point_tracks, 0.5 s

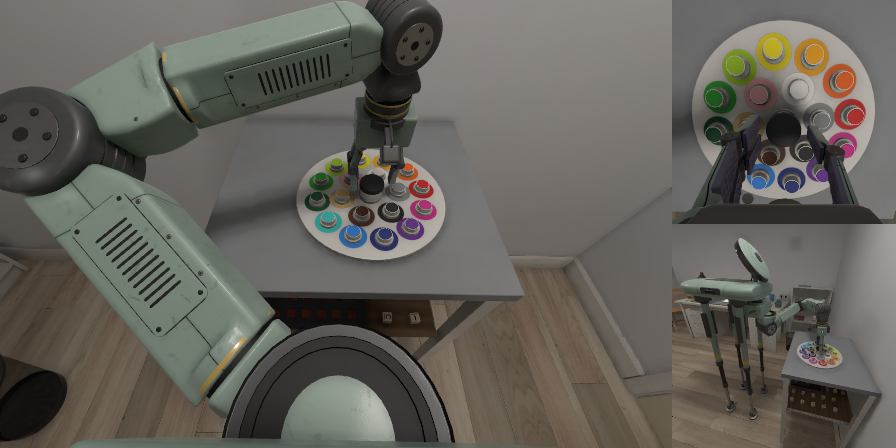R 70 -91 515, 0 50 87, 100 -2 1, 59. Base. Head 1 53. Camera 1225, 0 -60 -80
0: (382.1, 121.9, 0.411)
1: (351.4, 174.8, 0.515)
2: (393.6, 174.1, 0.516)
base: (0.000, 0.000, 0.000)
head: (0.016, 0.925)

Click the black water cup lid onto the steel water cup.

0: (395.3, 84.3, 0.328)
1: (348.7, 156.6, 0.431)
2: (412.4, 155.7, 0.432)
head: (0.014, 0.924)
